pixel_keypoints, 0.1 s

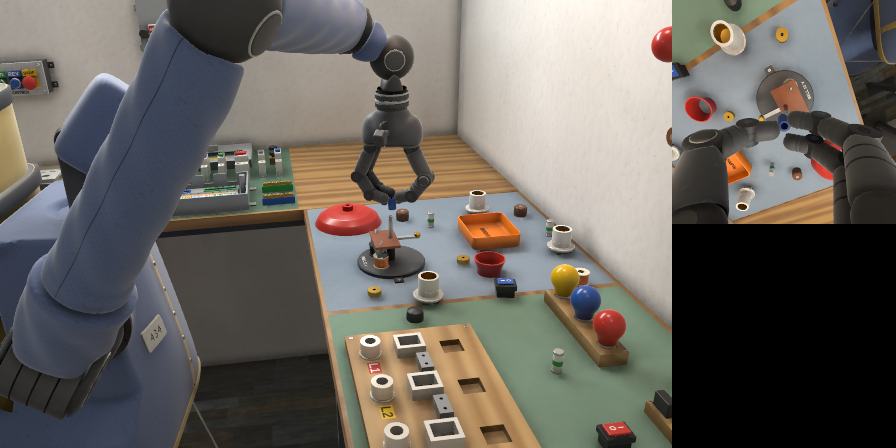R 106 -44 1188, 4 92 39, -91 -13 39, 5, tips 0 -16 159, 15 13 161, -15 10 159. Base. Camera 571, -4 -92 -40

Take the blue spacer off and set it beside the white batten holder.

R569364477573460478564458477t500501499i500498499m500500500 B500500500
